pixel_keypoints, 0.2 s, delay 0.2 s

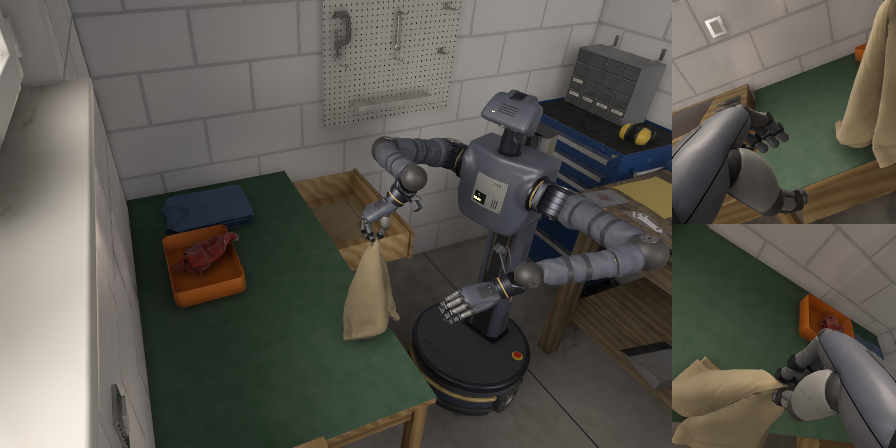R 114 47 1426, -1 82 58, -99 7 -11, 0, tips 13 39 124, 22 51 126, 1 50 127, -12 47 121, -28 49 109. L 326 235 1344, -42 59 68, 86 3 51, 59, tips 15 -10 125, 21 -84 125, 4 -85 125, -13 -85 121, -28 -87 109. Base. Camera 1333, 1 -82 -58

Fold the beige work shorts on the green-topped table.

R539472500t506532484i497480491m503489493r500500500l500500500 L642592500626623502603625498t500500500i500500500m500499500r500500500 B500500500
